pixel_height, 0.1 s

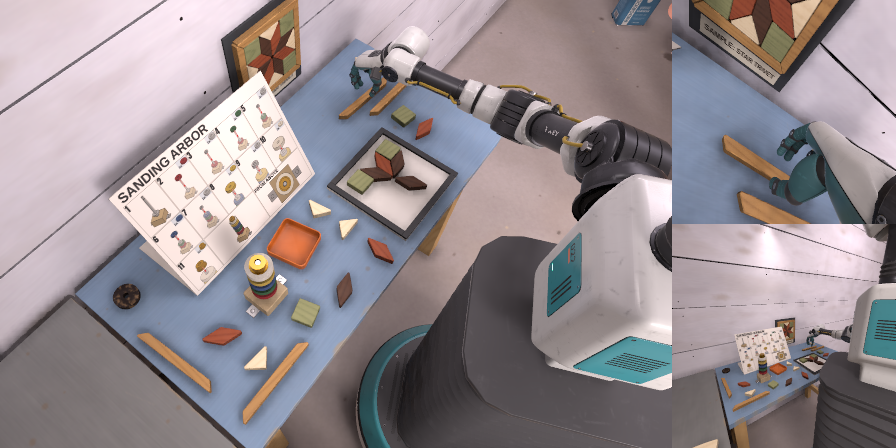R 109 1001 973, 0 100 -1, -75 0 67, 32, tips 15 23 125, 24 70 125, 6 70 126, -10 40 66, -21 39 59. Base. Camera 1051, 2 88 48, 100 -3 0

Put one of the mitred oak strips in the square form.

R365087048500500500499t500501500i500500500m500500500r500500500l500500500 B500500500
